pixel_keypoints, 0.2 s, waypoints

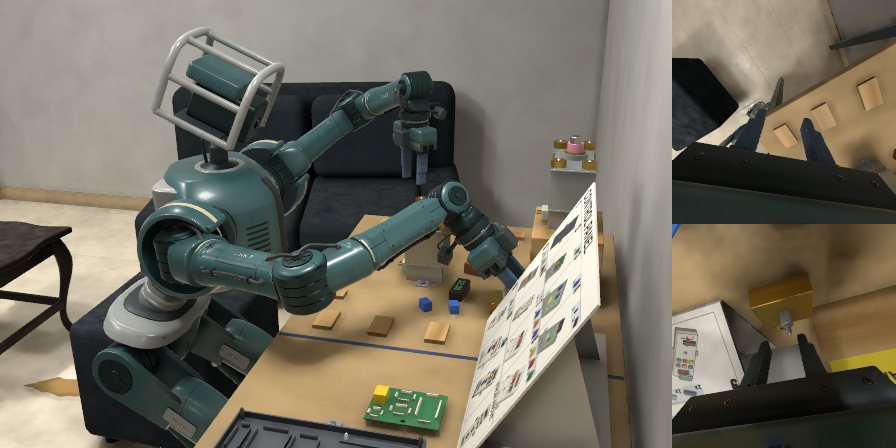R 331 116 1328, 67 74 4, 34 -36 87, 37. L 179 -112 1771, 2 93 38, 48 32 -82, 49. Base. Camera 649, -3 -93 -37

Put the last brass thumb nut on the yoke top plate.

R646526501689612502693593499 L577351500 B500500500
